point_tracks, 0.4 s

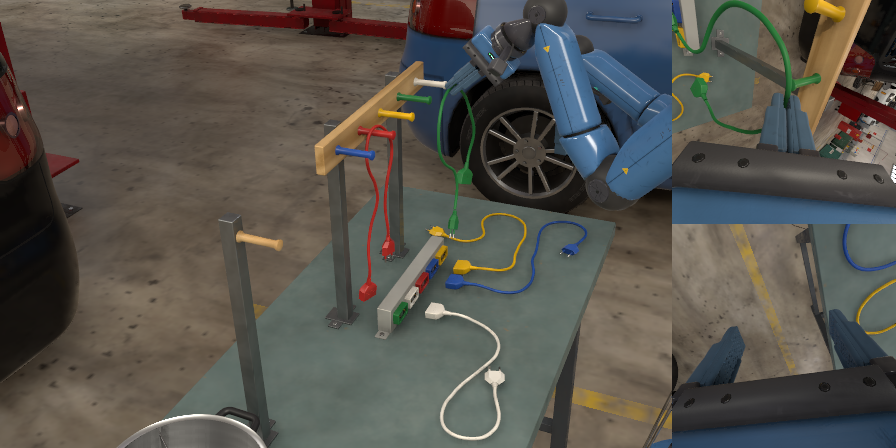R 563 -200 1943, 6 87 49, -55 44 -71, 94. L 229 -266 1541, -61 45 66, -66 -75 -9, 5. Base. Camera 980, -6 -87 -49
0: (571.8, 93.3, 1.884)
1: (575.6, 131.7, 1.983)
2: (559.2, 149.1, 1.903)
10: (500.3, 47.2, 1.462)
11: (449.8, 79.4, 1.539)
12: (458.2, 89.4, 1.542)
base: (0.000, 0.000, 0.000)

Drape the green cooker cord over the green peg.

0: (571.5, 93.4, 1.884)
1: (575.3, 131.8, 1.983)
2: (558.9, 149.2, 1.903)
10: (460.7, 32.0, 1.502)
11: (422.8, 75.0, 1.582)
12: (430.6, 81.4, 1.580)
